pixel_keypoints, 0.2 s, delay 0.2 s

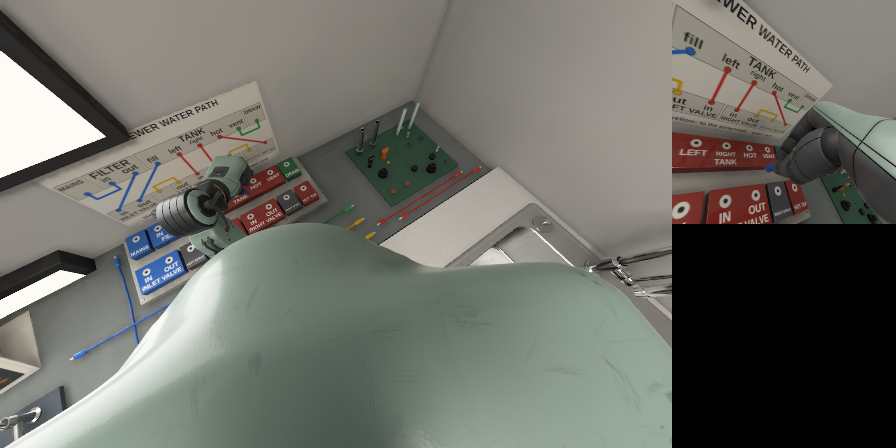R -272 -107 633, 1 15 99, 0 -99 15, 0, tips 19 44 149, 22 66 151, 8 53 81, -13 51 72. Base. Camera 1641, 0 -41 -91

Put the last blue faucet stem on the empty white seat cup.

R377421495399450496400440496t501506499i501495498m500500500r500500500 B500500500
